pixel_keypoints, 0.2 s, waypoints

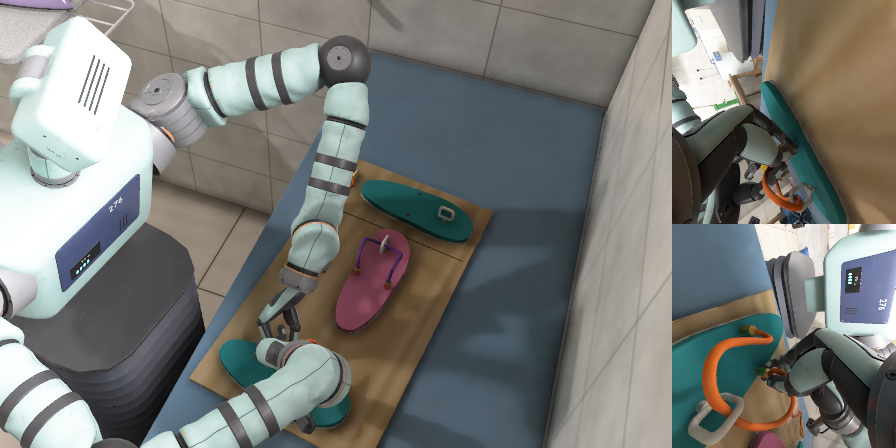R -83 213 1124, 20 16 97, -91 -33 24, 6, tips 13 26 105, 13 52 105, 5 36 63. L -81 218 1148, 27 96 2, 96 -27 -1, 0, tips 14 -36 103, 14 -46 104, 5 -37 53. Base. Camera 1874, 3 -63 -78

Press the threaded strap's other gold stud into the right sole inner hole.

R426696500454696501443689499t500511500i501490500m500500500 L432591499t500497499i500501500m500501504 B500500500
